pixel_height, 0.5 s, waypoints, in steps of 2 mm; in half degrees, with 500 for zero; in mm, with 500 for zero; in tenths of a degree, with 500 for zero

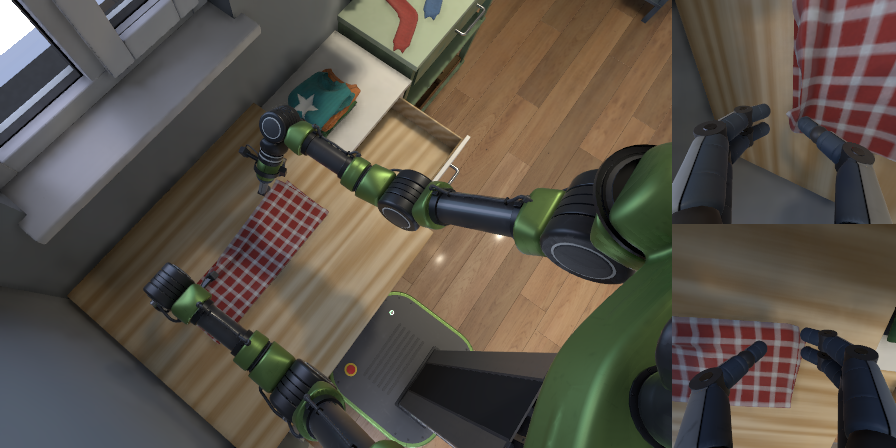R -148 1078 449, -8 99 9, 39 -6 92, 36, tips 0 -27 145, 12 26 147, -12 26 147. L -351 1083 135, -36 89 28, 63 45 -63, 30, tips 0 24 146, 12 -23 147, -12 -23 147. Base. Camera 1918, 3 96 28, 100 -3 0

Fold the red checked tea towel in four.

R271180411488530492501t500500500i500500500m500499501 L190291412498498496500t500500499i500500500m500500500 B500500500
